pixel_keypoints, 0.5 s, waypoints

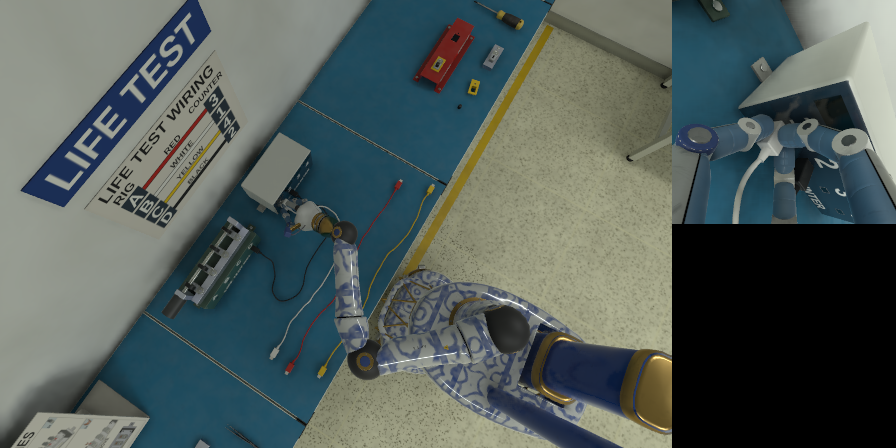R -159 -59 1133, -72 -35 60, 26 -94 -23, 9, tips 0 -18 146, 4 1 141, -14 8 146. Base. Camera 1139, 0 -23 -97

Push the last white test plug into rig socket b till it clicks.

R479493492450485495454460489t500492501i517511505m492505501 B500500500
